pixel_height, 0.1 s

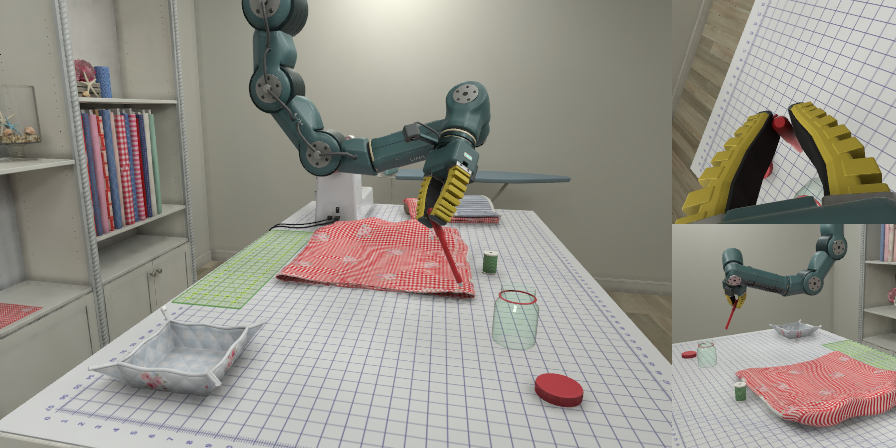R 155 172 721, -34 76 -55, -48 36 80, 11. Base. Camera 392, 0 24 97, 100 0 0

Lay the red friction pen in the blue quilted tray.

R396228207502517485493
